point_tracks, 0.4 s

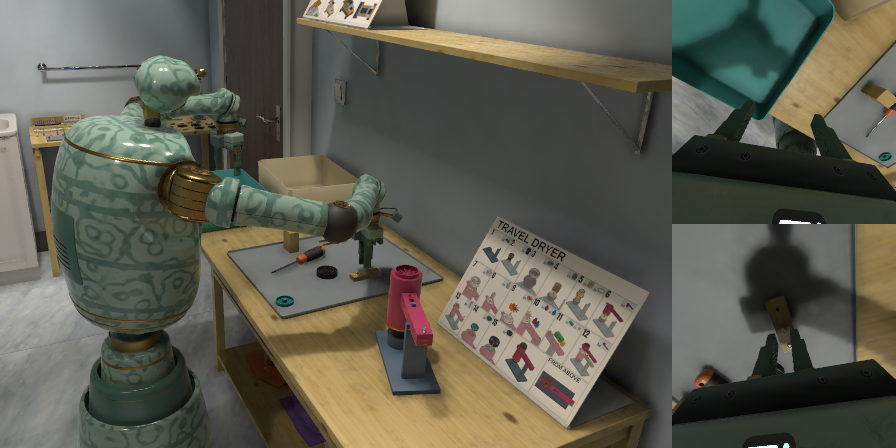R 81 106 1711, -3 93 38, 41 36 -84, 19. L -343 -176 1946, -3 93 38, 74 27 -61, 80. Base. Camera 792, 3 -93 -38
0: (366.2, 221.1, 1.666)
1: (360.9, 258.1, 1.727)
2: (367.1, 263.8, 1.695)
10: (225.7, 130.6, 1.901)
11: (237.2, 171.2, 1.915)
12: (217.3, 164.3, 1.977)
base: (0.000, 0.000, 0.000)

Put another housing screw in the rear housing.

0: (366.5, 222.4, 1.666)
1: (361.3, 259.3, 1.727)
2: (367.5, 265.0, 1.695)
10: (225.6, 130.7, 1.901)
11: (237.1, 171.2, 1.915)
12: (217.2, 164.4, 1.977)
